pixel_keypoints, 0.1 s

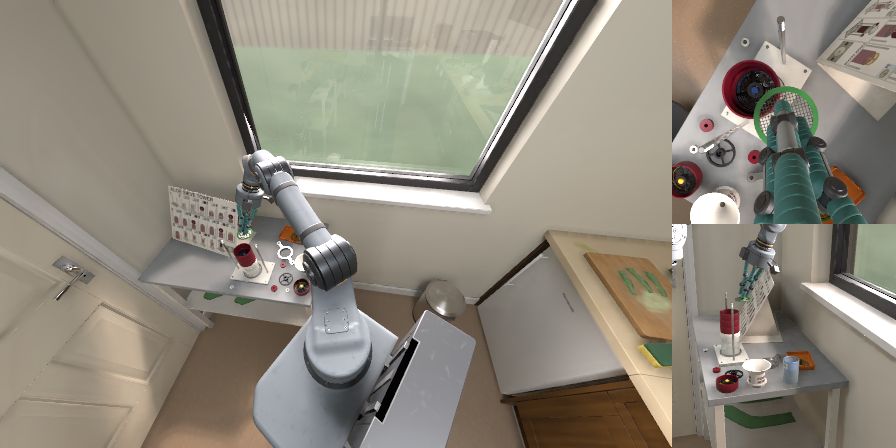R -394 23 959, -34 79 51, -88 -45 12, 11. Base. Camera 991, 0 -67 -75

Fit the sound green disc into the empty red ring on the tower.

R407482480405520477401517474 B500500500
